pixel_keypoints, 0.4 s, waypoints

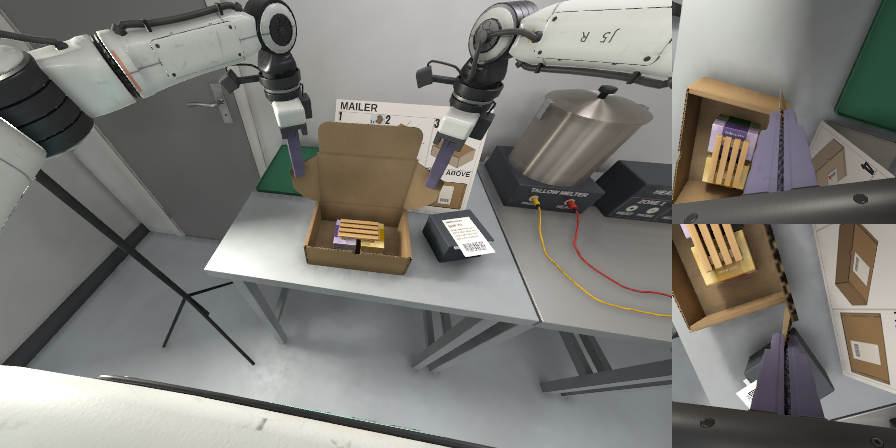R 218 -96 504, -2 62 78, 55 -64 53, 2. L -88 -128 530, 3 63 78, -30 -74 61, 2. Base. Head 9 49. Camera 1370, 0 -66 -75

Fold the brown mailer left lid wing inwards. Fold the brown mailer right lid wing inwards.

R616370471590444490595439478 L453354469462423477465428488 B500500500
